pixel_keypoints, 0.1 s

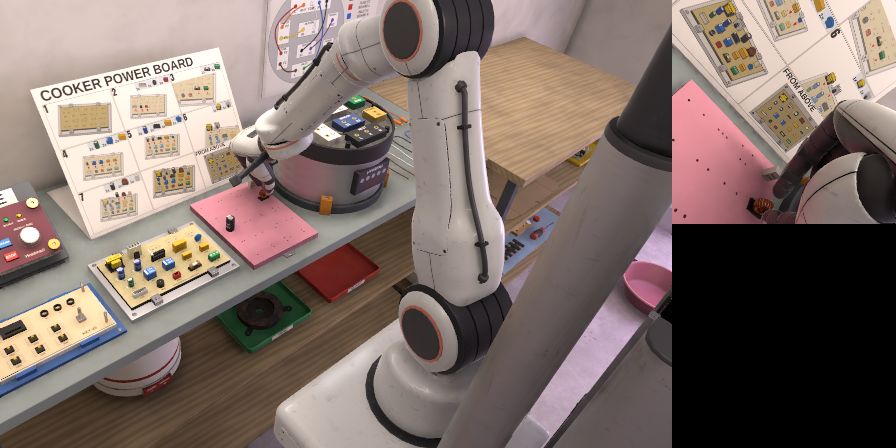R -164 -91 1227, 11 55 83, -63 -61 48, 3, tips 21 49 176, 23 84 178, 9 62 105, -14 57 93, -31 56 85. Base. Camera 780, 15 -76 -64

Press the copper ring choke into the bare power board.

R414391504430449503423437505t500501500i500500500m500500500l500500500 B500500500
